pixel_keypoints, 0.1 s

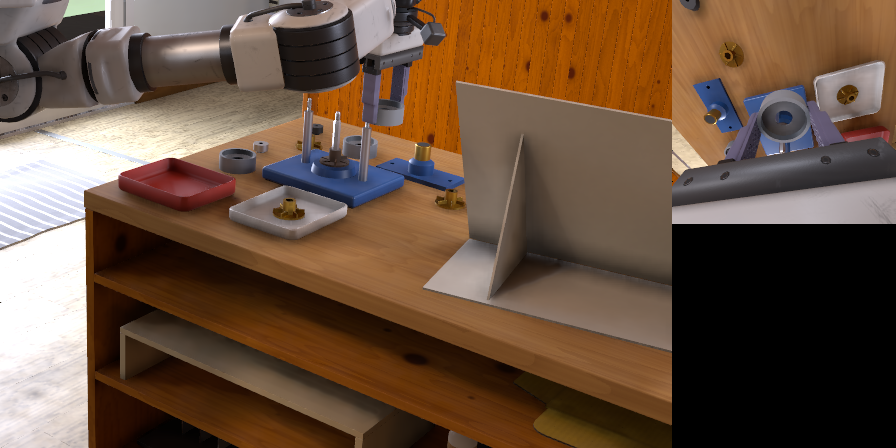R 69 -167 1638, -8 92 38, -60 26 -76, 58. Base. Camera 608, 7 -92 -38

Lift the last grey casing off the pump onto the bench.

R570256490574370487549383492 B500500500
